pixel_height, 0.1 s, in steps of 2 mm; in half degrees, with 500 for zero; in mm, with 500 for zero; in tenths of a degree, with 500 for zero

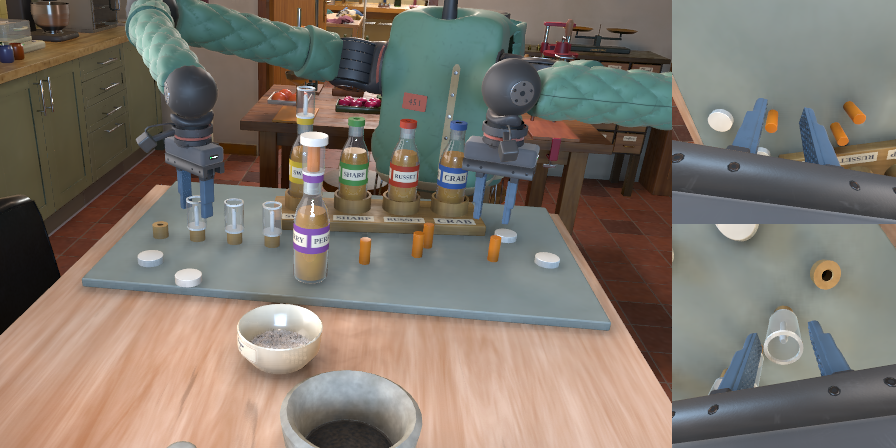R -235 444 1080, 0 100 0, -74 0 67, 51. L 277 393 980, 0 100 0, -93 0 38, 36. Base. Camera 1449, 2 40 92, 100 -4 0

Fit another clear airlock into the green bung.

R196206503500500500476 L491212528 B500500500
